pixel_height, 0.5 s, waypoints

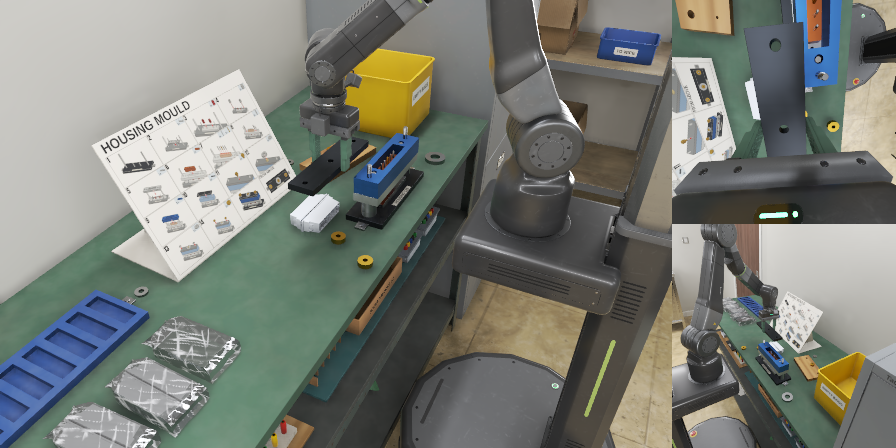R -24 598 1047, 0 100 0, 87 0 -50, 58. Base. Camera 761, -1 59 81, 100 2 0

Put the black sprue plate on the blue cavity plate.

R379119172501496500490 B500500500
